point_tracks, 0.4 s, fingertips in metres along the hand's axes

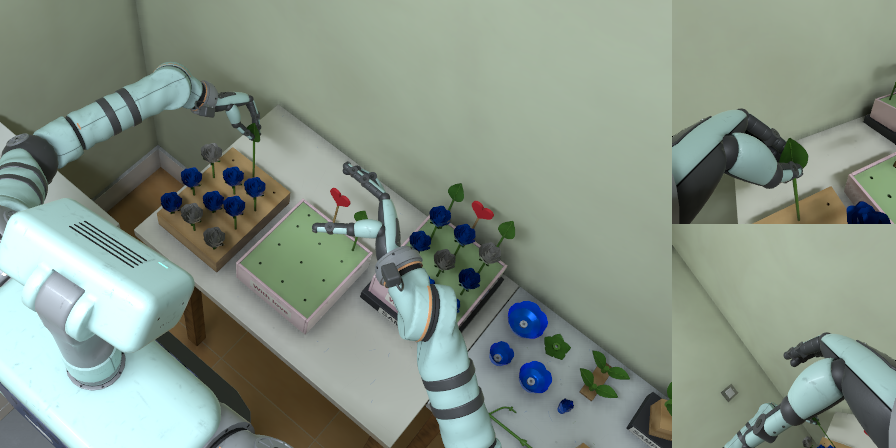R -1 -35 1104, -91 -37 21, 42 -83 37, 81, tips 13 -10 103, 18 89 104, 3 90 105. L -164 -183 1606, 39 74 54, -64 64 -42, 0, tips 13 -31 105, 18 -44 105, 3 -43 106. Base. Camera 1537, 10 -48 -87
0: (415.0, 229.4, 1.079)
1: (318.1, 227.5, 1.086)
2: (349.2, 167.7, 1.123)
3 thumb: (0.013, -0.010, 0.103)
4 index: (0.018, 0.089, 0.104)
5 middle: (0.003, 0.090, 0.105)
10: (224.6, 80.6, 1.542)
11: (249.1, 134.2, 1.602)
12: (256.0, 128.2, 1.611)
13 thumb: (0.013, -0.031, 0.105)
14 index: (0.018, -0.044, 0.105)
15 middle: (0.003, -0.043, 0.106)
base: (0.000, 0.000, 0.000)

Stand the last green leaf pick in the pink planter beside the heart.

0: (415.0, 229.4, 1.079)
1: (318.1, 227.6, 1.086)
2: (349.1, 167.7, 1.123)
10: (234.5, 71.0, 1.491)
11: (259.7, 126.6, 1.551)
12: (266.7, 120.4, 1.560)
13 thumb: (0.013, -0.034, 0.104)
14 index: (0.018, -0.042, 0.105)
15 middle: (0.004, -0.041, 0.105)
